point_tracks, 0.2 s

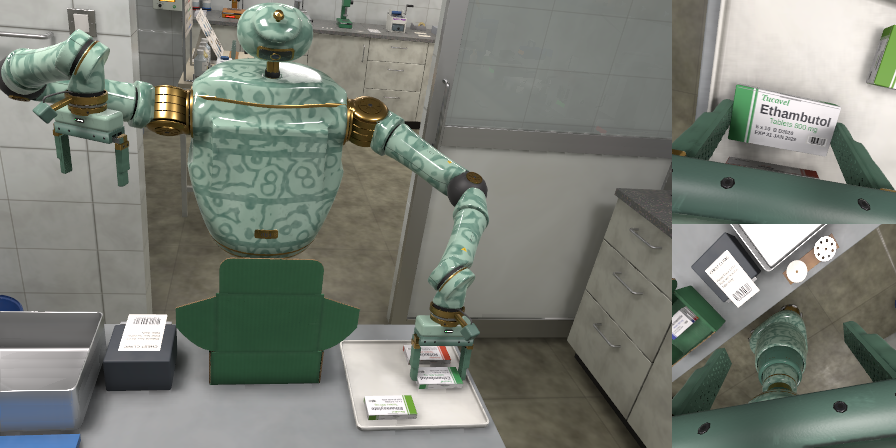R -448 -95 1066, -10 88 46, -95 -22 21, 110. L 211 310 1194, -8 96 25, -98 -4 -17, 93. Base. Camera 822, 10 -88 -46
0: (86.9, 108.3, 1.011)
1: (124.1, 178.5, 1.053)
2: (63.2, 164.6, 1.080)
10: (444.6, 318.9, 1.164)
11: (410.9, 372.4, 1.184)
12: (462.8, 372.3, 1.203)
base: (0.000, 0.000, 0.000)

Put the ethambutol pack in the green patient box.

0: (86.8, 108.3, 1.011)
1: (124.0, 178.5, 1.053)
2: (63.0, 164.6, 1.080)
10: (446.5, 309.0, 1.153)
11: (413.4, 363.2, 1.174)
12: (463.9, 363.2, 1.192)
